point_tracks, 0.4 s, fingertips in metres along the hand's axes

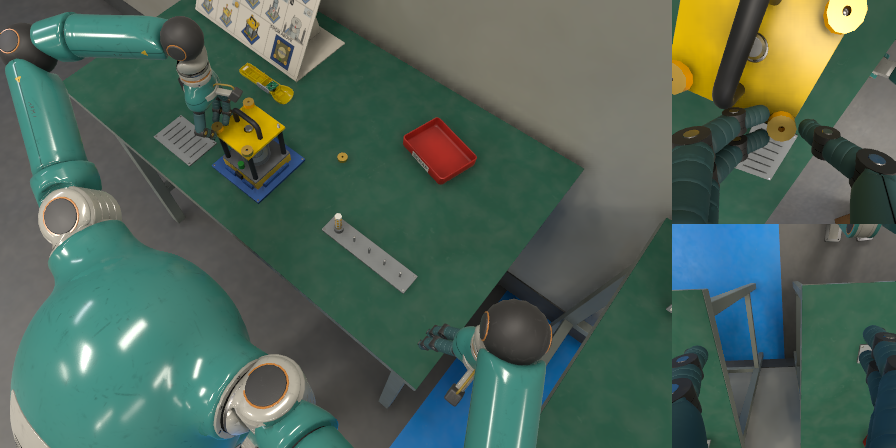R 202 223 739, 2 44 90, -76 -57 30, 126, tips 0 -75 146, 12 74 147, -12 74 147. L -256 -209 1030, 2 45 89, -31 85 -42, 24, tips 0 21 146, 12 -20 147, -12 -20 146. Base. Camera 968, -2 -46 -89
0: (487.0, 352.3, 0.632)
1: (508.1, 400.9, 0.717)
2: (427.6, 337.5, 0.762)
3 thumb: (0.000, -0.075, 0.146)
4 index: (0.012, 0.074, 0.147)
5 middle: (-0.012, 0.074, 0.147)
10: (199.7, 85.4, 0.923)
11: (210.7, 133.0, 1.020)
12: (219.3, 117.2, 1.039)
13 thumb: (0.000, 0.021, 0.146)
14 index: (0.012, -0.020, 0.147)
15 middle: (-0.012, -0.020, 0.146)
base: (0.000, 0.000, 0.000)

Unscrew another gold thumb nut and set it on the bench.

10: (199.6, 85.2, 0.923)
11: (211.6, 130.9, 1.023)
12: (218.3, 119.0, 1.037)
13 thumb: (0.000, 0.014, 0.144)
14 index: (0.012, -0.014, 0.146)
15 middle: (-0.012, -0.014, 0.145)
